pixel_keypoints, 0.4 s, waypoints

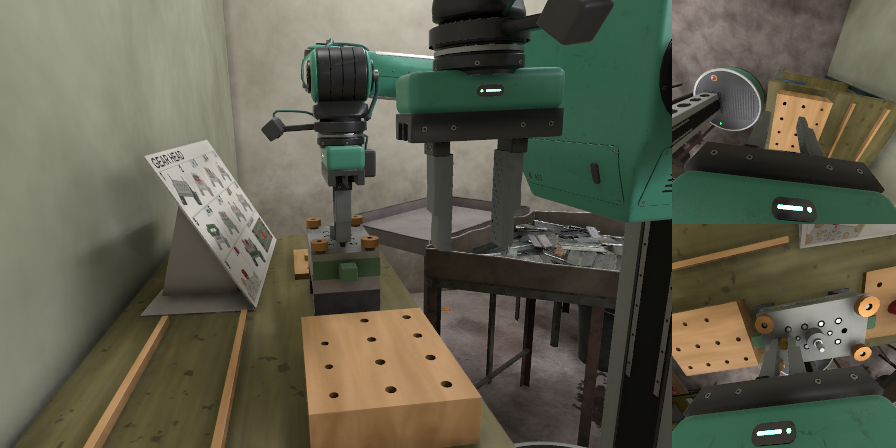R 9 10 640, 2 97 24, -11 -24 97, 12. L 108 6 361, 4 97 24, -99 6 -9, 39. Camera 1141, -4 -97 -24

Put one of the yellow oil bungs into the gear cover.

R503382501507516493503504509 L638274499597514499668507499
